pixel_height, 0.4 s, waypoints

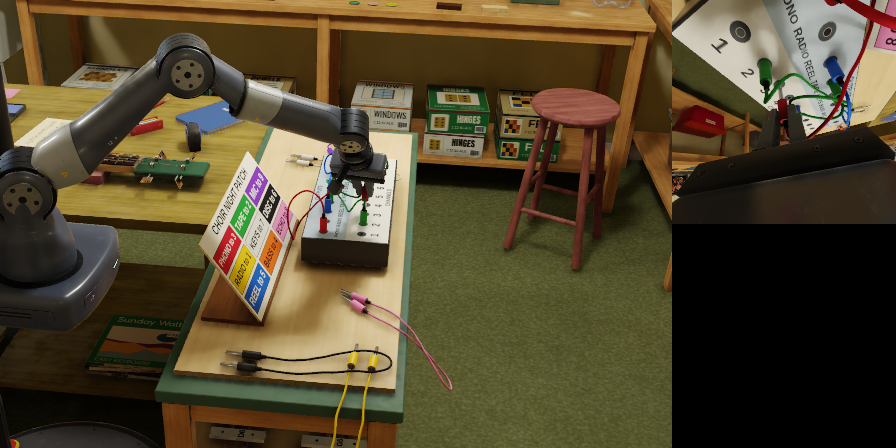R 83 858 1655, 17 84 52, -96 2 28, 13. Base. Camera 998, 1 49 87, 100 -2 0

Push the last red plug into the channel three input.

R364192132500500500487 B500500500
